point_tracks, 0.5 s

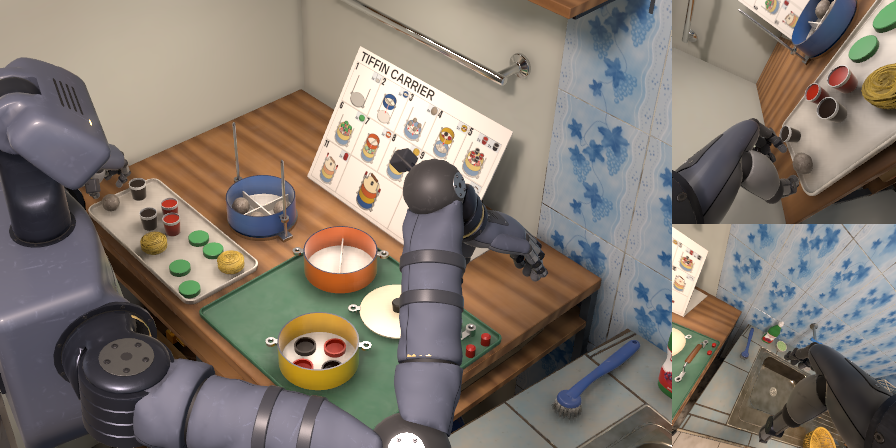R 203 71 1405, 1 78 63, 88 -30 36, 96, tips 15 -12 123, 21 106 124, 4 106 125, -13 107 122, -28 104 102. L -463 -74 2123, -18 55 81, -77 43 -47, 23, tips 15 -20 124, 15 -74 125, 6 -43 74, -10 -40 66, -21 -39 59. Base. Camera 1332, -1 -78 -63
0: (493.7, 205.6, 1.330)
1: (449.7, 290.1, 1.384)
2: (521.5, 262.5, 1.426)
3: (0.015, -0.012, 0.123)
4: (0.021, 0.106, 0.124)
5: (0.004, 0.106, 0.125)
6: (-0.013, 0.107, 0.122)
7: (-0.028, 0.104, 0.102)
10: (107.3, 150.7, 2.026)
11: (97.5, 191.2, 2.113)
12: (116.2, 182.3, 2.134)
13: (0.015, -0.020, 0.124)
14: (0.015, -0.074, 0.125)
15: (0.006, -0.043, 0.074)
16: (-0.010, -0.040, 0.066)
17: (-0.021, -0.039, 0.059)
base: (0.000, 0.000, 0.000)

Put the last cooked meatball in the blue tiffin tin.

0: (493.7, 205.6, 1.330)
1: (449.7, 290.1, 1.384)
2: (521.5, 262.4, 1.426)
10: (110.1, 164.8, 2.048)
11: (99.3, 204.8, 2.134)
12: (119.5, 195.0, 2.157)
13: (0.015, -0.017, 0.124)
14: (0.014, -0.076, 0.125)
17: (-0.022, -0.039, 0.060)
